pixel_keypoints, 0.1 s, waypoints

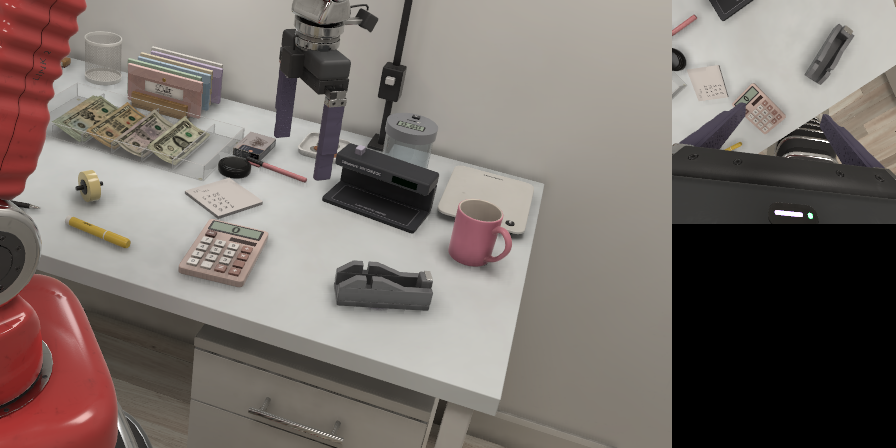R -51 -112 1254, -14 85 51, 46 52 -72, 128. Camera 784, 14 -85 -51

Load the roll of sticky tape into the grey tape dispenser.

R474275501449363490480411513
